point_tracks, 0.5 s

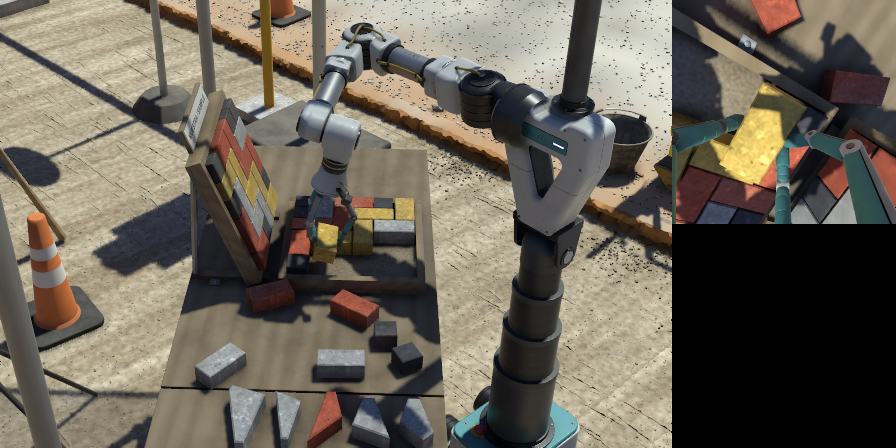R -50 33 2257, -22 79 57, -97 -20 -10, 31, tips 0 -56 199, 5 1 198, -5 1 198. Base. Camera 2288, 0 -82 -58
0: (324.9, 196.1, 2.189)
1: (324.5, 238.9, 2.260)
2: (303.5, 234.5, 2.255)
3: (0.000, -0.056, 0.199)
4: (0.005, 0.001, 0.198)
5: (-0.005, 0.001, 0.198)
base: (0.000, 0.000, 0.000)

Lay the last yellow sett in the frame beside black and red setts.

0: (325.1, 211.2, 2.217)
1: (324.6, 253.2, 2.287)
2: (304.4, 249.1, 2.282)
3: (0.000, -0.034, 0.198)
4: (-0.006, -0.014, 0.190)
5: (0.007, -0.014, 0.190)
